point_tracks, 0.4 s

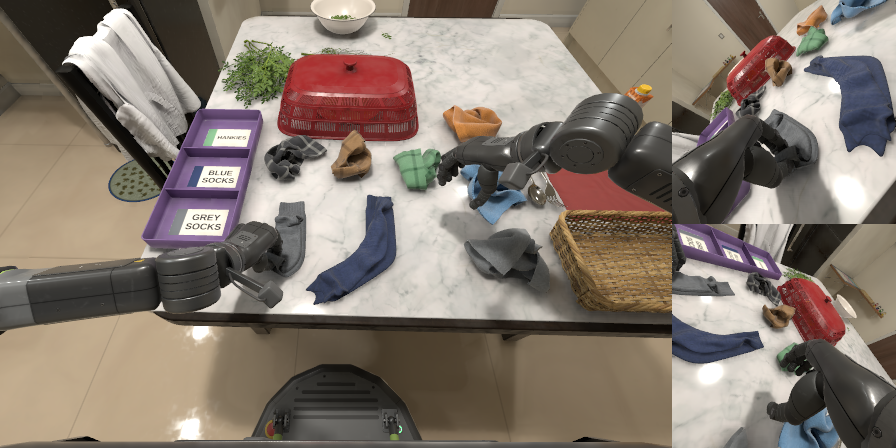R 231 -63 553, 0 55 84, -57 -69 45, 57, tips 15 11 124, 21 82 125, 4 83 125, -13 83 122, -27 85 109. L -128 71 593, 5 44 90, -34 85 -40, 3, tips 15 -39 123, 20 -58 125, 4 -56 125, -13 -52 122, -28 -54 109. Base. Head 0 52. Camera 560, 0 -55 -84
0: (486.0, 139.0, 0.453)
1: (474.7, 202.7, 0.536)
2: (443.5, 176.8, 0.570)
3: (0.015, 0.011, 0.124)
4: (0.021, 0.082, 0.125)
5: (0.004, 0.083, 0.125)
6: (-0.013, 0.083, 0.122)
7: (-0.027, 0.085, 0.109)
10: (253.2, 233.9, 0.485)
11: (268.5, 263.6, 0.588)
12: (273.4, 253.2, 0.597)
13: (0.015, -0.039, 0.123)
14: (0.020, -0.058, 0.125)
15: (0.004, -0.056, 0.125)
16: (-0.013, -0.052, 0.122)
17: (-0.028, -0.054, 0.109)
base: (0.000, 0.000, 0.000)
head: (0.001, 0.906)

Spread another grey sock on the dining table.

0: (486.0, 139.0, 0.453)
1: (474.6, 202.7, 0.536)
2: (443.6, 176.8, 0.570)
6: (-0.012, 0.083, 0.122)
7: (-0.028, 0.084, 0.109)
10: (257.5, 224.8, 0.490)
11: (269.4, 260.9, 0.586)
12: (273.7, 252.2, 0.596)
13: (0.019, -0.067, 0.110)
14: (0.019, -0.038, 0.118)
15: (0.004, -0.047, 0.121)
16: (-0.013, -0.050, 0.122)
17: (-0.027, -0.053, 0.109)
head: (-0.001, 0.904)
